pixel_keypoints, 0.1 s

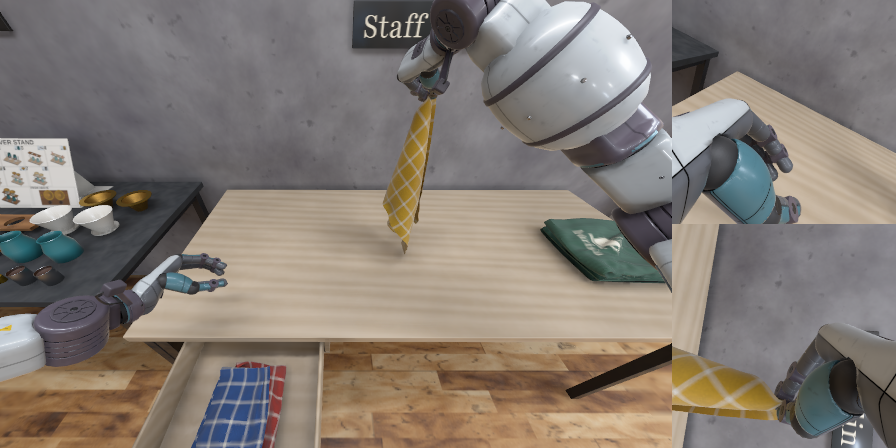R 237 -323 559, 60 11 79, -67 -47 58, 0, tips 18 57 151, 31 65 156, 3 61 155. L -307 133 586, 76 18 62, 43 57 -70, 30, tips 21 -33 153, 30 -83 154, 6 -84 154. Base. Head 0 40. Camera 1458, 0 -77 -64

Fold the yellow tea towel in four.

R573281533592326528584324527t508532483i497469485m505486491 L326571500383587495382562505t500500500i500500500m500500500 B500500500
